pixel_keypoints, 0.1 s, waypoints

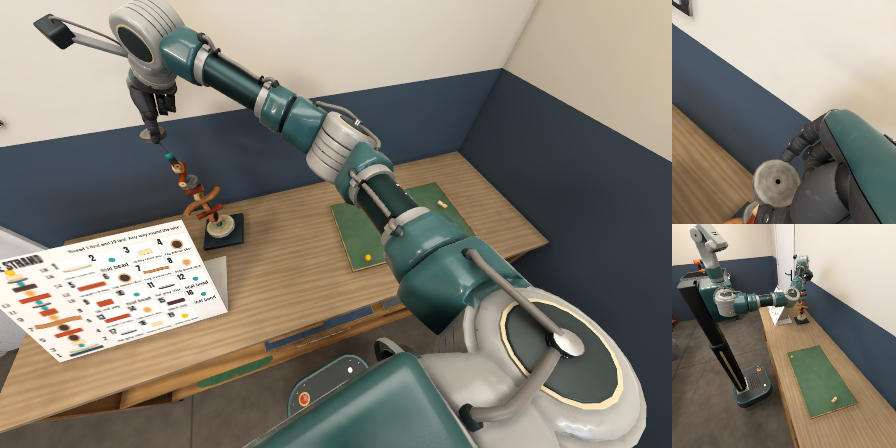R -401 -205 487, -31 71 63, -60 -66 45, 30, tips 16 16 124, 15 76 125, 7 45 63, -10 43 56, -22 42 51. Base. Head -28 55. Camera 688, 0 -57 -82

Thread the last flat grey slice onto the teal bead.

R303266507319366513316355499t501509499i501492499m500499501r500500500l501499501 B500501500 E500500
